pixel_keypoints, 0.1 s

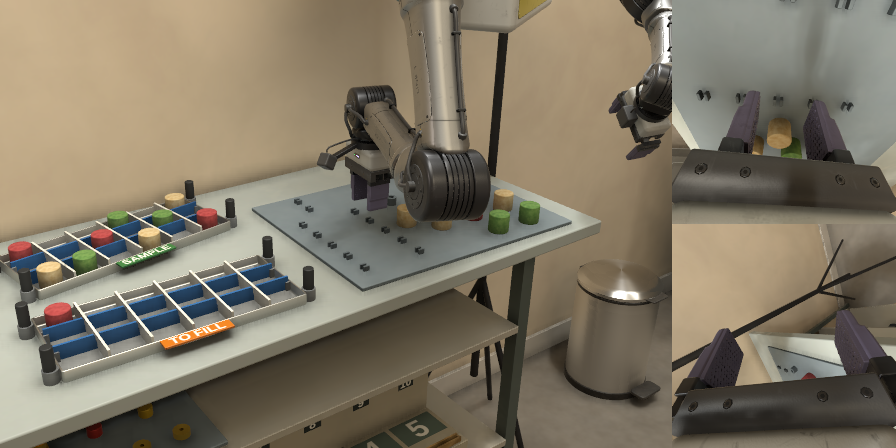R 585 -187 1572, -6 33 94, 23 92 -31, 94. L 61 -49 1450, 0 91 42, -47 -37 80, 46. Base. Camera 644, 0 -91 -42

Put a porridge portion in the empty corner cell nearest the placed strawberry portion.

R816317500 L559362522547443521568461523 B500500500
